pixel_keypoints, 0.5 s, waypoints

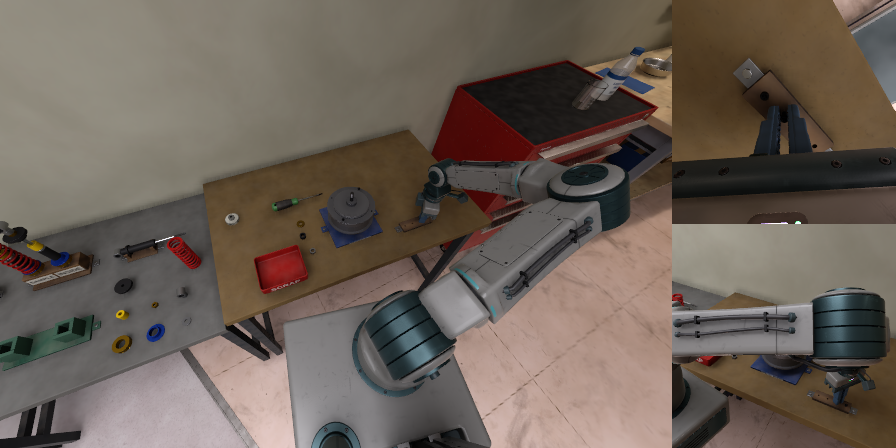R 312 -21 947, -1 57 82, -22 80 -56, 8. Base. Head -12 55. Camera 797, 0 -57 -82

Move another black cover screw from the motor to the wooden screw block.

R594459507585488503585494509 B500500500 E500500
